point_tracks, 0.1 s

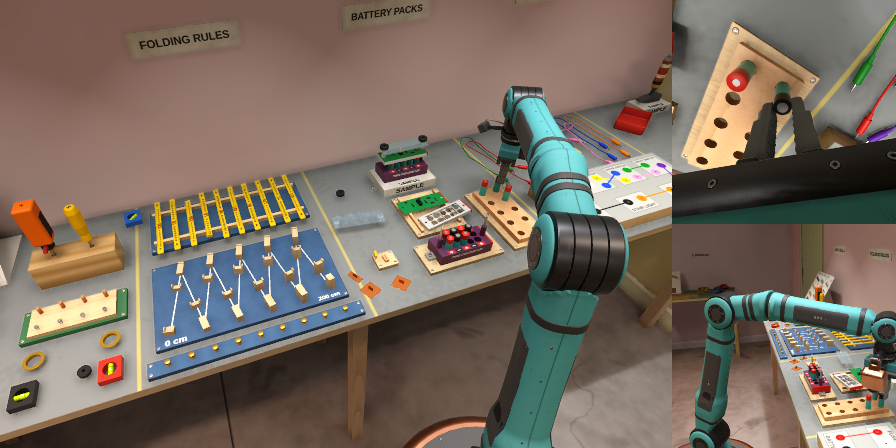R 472 -133 1228, 2 75 67, 43 -61 67, 16. Camera 809, -2 -74 -67
0: (511.8, 139.2, 1.148)
1: (499.9, 179.6, 1.216)
2: (502.1, 172.8, 1.240)

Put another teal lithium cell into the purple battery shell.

0: (512.2, 136.9, 1.143)
1: (500.5, 176.9, 1.213)
2: (502.2, 171.4, 1.232)
